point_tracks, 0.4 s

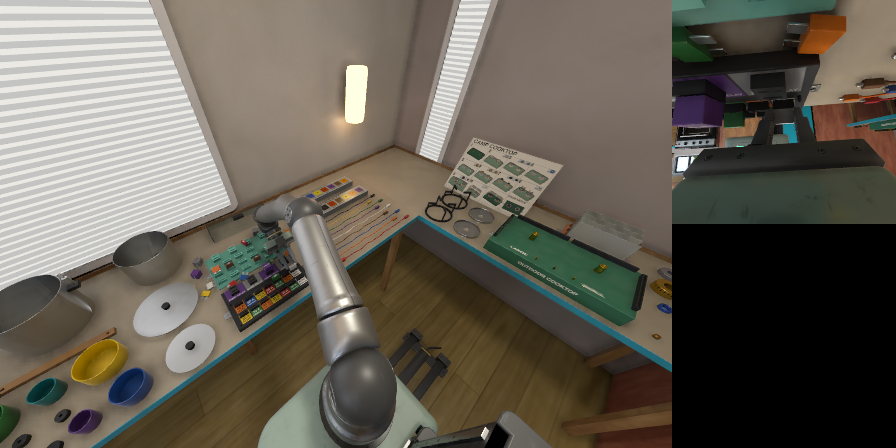R -179 159 892, 49 87 0, 77 -44 47, 27. Base. Camera 773, 0 -73 -68
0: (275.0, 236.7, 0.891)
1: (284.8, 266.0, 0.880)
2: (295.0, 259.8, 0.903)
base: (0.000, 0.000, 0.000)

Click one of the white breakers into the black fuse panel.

0: (275.1, 236.9, 0.889)
1: (283.1, 267.4, 0.877)
2: (296.6, 259.2, 0.906)
